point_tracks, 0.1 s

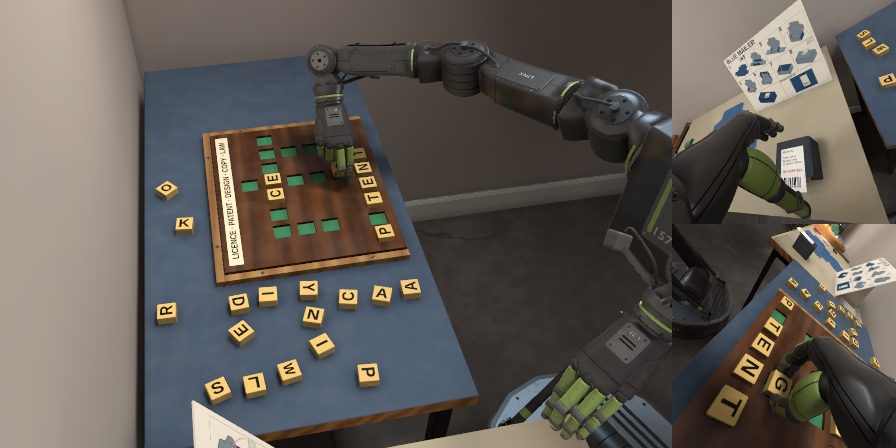R 11 -131 1497, -1 71 71, 19 70 -69, 29, tips 15 26 124, 23 70 125, 6 70 125, -10 43 56, -22 42 51. L 326 223 900, -1 71 71, 85 -37 38, 96, tips 15 12 123, 21 -106 124, 4 -106 125, -13 -107 122, -28 -104 102. Base. Camera 1016, 0 -70 -71
0: (340.8, 118.4, 1.412)
1: (337.8, 156.0, 1.514)
2: (342.3, 170.4, 1.480)
3: (0.015, 0.026, 0.124)
4: (0.023, 0.070, 0.125)
5: (0.006, 0.070, 0.125)
6: (-0.010, 0.043, 0.056)
7: (-0.022, 0.042, 0.051)
10: (610.4, 339.4, 0.815)
11: (613.8, 372.8, 0.922)
12: (551.2, 414.1, 0.878)
13: (0.015, 0.012, 0.123)
14: (0.021, -0.106, 0.124)
15: (0.004, -0.106, 0.125)
16: (-0.013, -0.107, 0.122)
17: (-0.028, -0.104, 0.102)
base: (0.000, 0.000, 0.000)

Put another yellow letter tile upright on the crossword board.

0: (340.9, 120.3, 1.416)
1: (338.7, 159.8, 1.513)
2: (341.7, 169.9, 1.489)
3: (0.015, 0.041, 0.120)
4: (0.022, 0.063, 0.124)
5: (0.005, 0.062, 0.122)
7: (-0.021, 0.041, 0.051)
10: (610.3, 339.4, 0.815)
11: (613.8, 372.8, 0.922)
12: (551.2, 414.1, 0.878)
